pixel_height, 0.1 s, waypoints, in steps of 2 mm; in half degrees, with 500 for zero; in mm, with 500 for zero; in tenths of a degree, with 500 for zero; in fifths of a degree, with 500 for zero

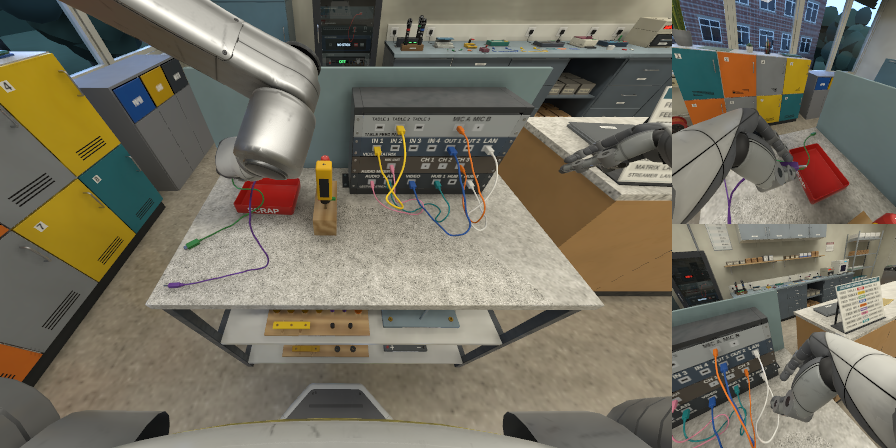R 467 249 386, -46 77 45, 71 0 71, 14, tips 15 29 134, 16 72 136, 7 47 80, -11 43 71. L -157 268 403, 9 75 66, 99 1 -14, 1, tips 16 -37 134, 20 -58 136, 7 -49 67, -11 -46 60. Base. Head 0 48. Camera 1411, 0 74 67, 100 0 0

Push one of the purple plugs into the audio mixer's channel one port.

R571162581500499501501t500500500i500499500m500500499r500500499 L300160580500524499499t506468486i504531483m500500500r500500500 B500500500 E500499
